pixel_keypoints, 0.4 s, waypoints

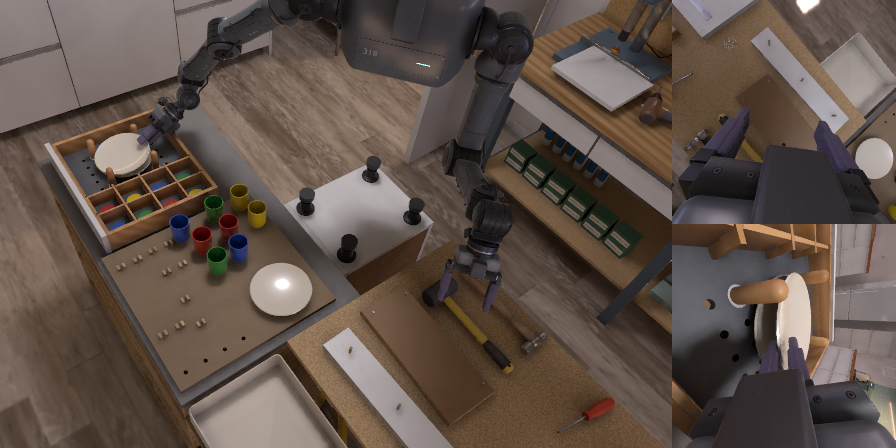R -639 -274 1879, -72 69 6, -34 -28 -90, 15. L 294 174 1301, -21 91 36, -97 -24 5, 94. Camera 1443, 11 -62 -78

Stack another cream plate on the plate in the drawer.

R327334487316379506309378512 L641542500
